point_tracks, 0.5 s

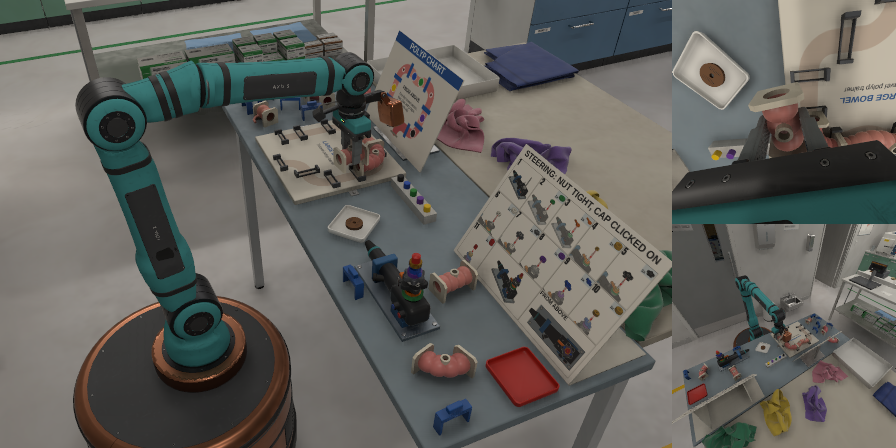R 39 -178 1609, 1 78 63, -51 -54 67, 38. Base. Camera 1848, 0 -78 -63
0: (350.5, 112.5, 1.534)
1: (356.2, 159.2, 1.590)
2: (344.4, 148.8, 1.629)
base: (0.000, 0.000, 0.000)

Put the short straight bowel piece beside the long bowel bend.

0: (341.1, 121.2, 1.599)
1: (344.5, 165.1, 1.658)
2: (337.3, 155.9, 1.693)
